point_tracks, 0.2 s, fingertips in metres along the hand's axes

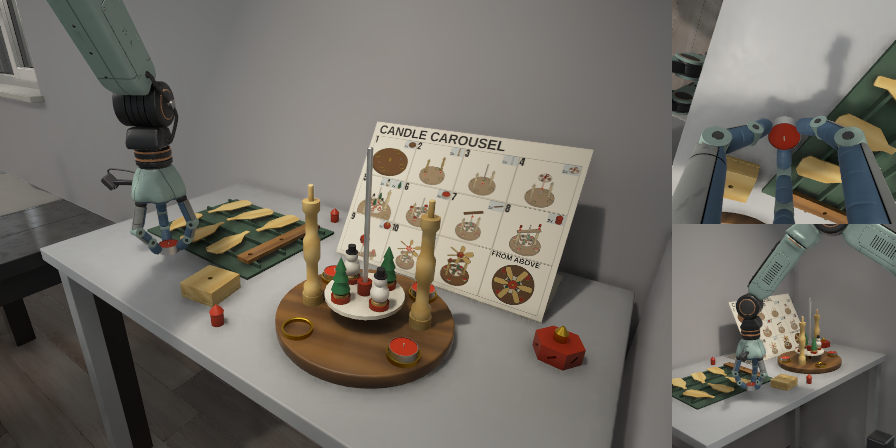R -315 34 792, -1 91 40, 57 -33 75, 32, tips 0 -24 146, 21 12 146, -21 12 146. Base. Camera 399, 1 -92 -40
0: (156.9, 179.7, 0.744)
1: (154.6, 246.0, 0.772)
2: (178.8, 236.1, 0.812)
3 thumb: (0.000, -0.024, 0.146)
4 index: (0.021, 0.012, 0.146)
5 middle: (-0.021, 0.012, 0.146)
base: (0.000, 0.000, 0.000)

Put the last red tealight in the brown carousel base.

0: (172.8, 179.7, 0.706)
1: (173.2, 247.8, 0.741)
2: (191.5, 240.4, 0.768)
3 thumb: (0.000, -0.016, 0.144)
4 index: (0.011, 0.006, 0.142)
5 middle: (-0.011, 0.006, 0.142)
